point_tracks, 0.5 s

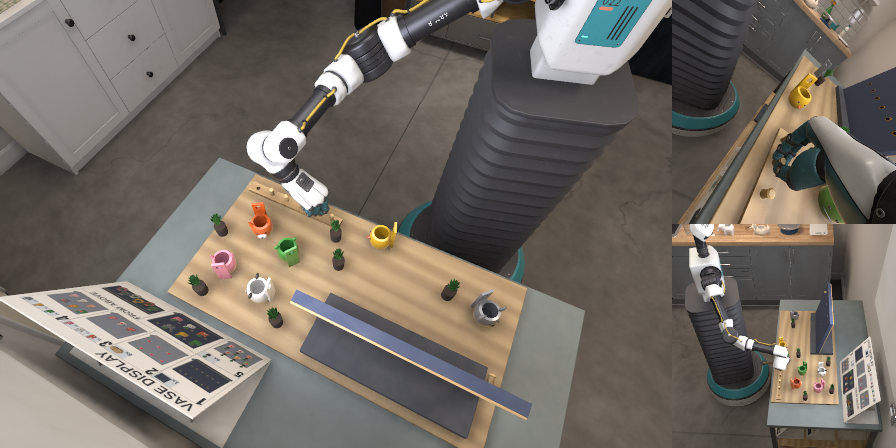R -54 -43 1029, 1 50 86, 89 39 -24, 1, tips 15 38 124, 24 53 126, 6 54 125, -10 40 60, -21 40 54. Base. Camera 914, -1 -50 -86
0: (311.6, 179.4, 0.925)
1: (310.9, 205.3, 1.031)
2: (317.8, 208.3, 1.026)
3: (0.015, 0.038, 0.124)
4: (0.024, 0.053, 0.126)
5: (0.006, 0.054, 0.125)
6: (-0.010, 0.040, 0.060)
7: (-0.021, 0.040, 0.054)
base: (0.000, 0.000, 0.000)

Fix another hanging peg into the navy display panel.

0: (312.9, 174.3, 0.871)
1: (308.3, 206.2, 0.970)
2: (315.5, 209.1, 0.966)
3: (0.016, 0.044, 0.122)
4: (0.022, 0.048, 0.124)
5: (0.006, 0.050, 0.124)
6: (-0.009, 0.041, 0.056)
7: (-0.021, 0.041, 0.052)
